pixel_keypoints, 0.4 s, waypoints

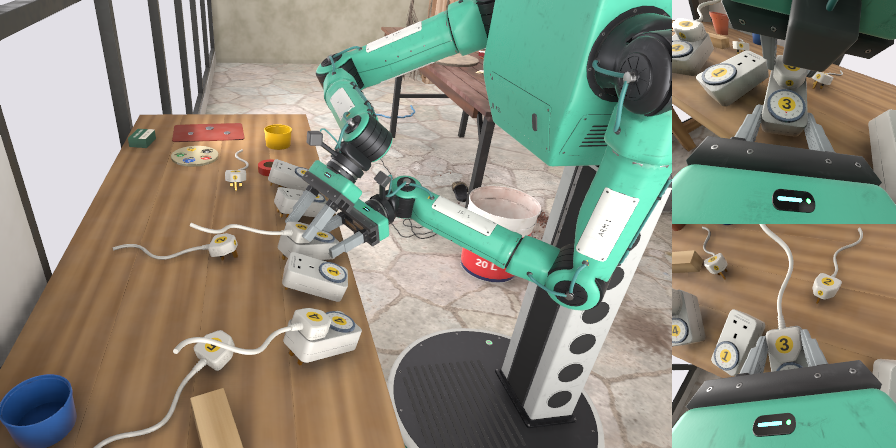R -66 5 933, -60 80 1, -59 -45 68, 49. L -21 36 992, -81 45 -38, -58 -46 68, 59. Base. Camera 572, 5 -85 -52

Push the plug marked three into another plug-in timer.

R499439506470526511454504503 L535486501480512498499538504 B500500500
